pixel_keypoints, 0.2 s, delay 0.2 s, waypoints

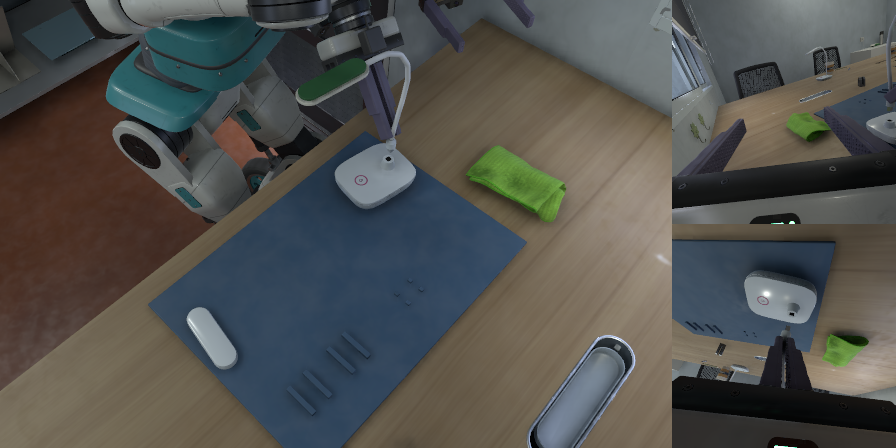R 87 -154 933, 34 91 25, 81 -42 41, 6. L 277 -341 1006, 40 80 -45, -92 37 -15, 128. Base. Camera 802, 0 -56 -83

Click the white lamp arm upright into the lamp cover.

R528259517547367515556361513 L623150500618231500691191499 B500500500
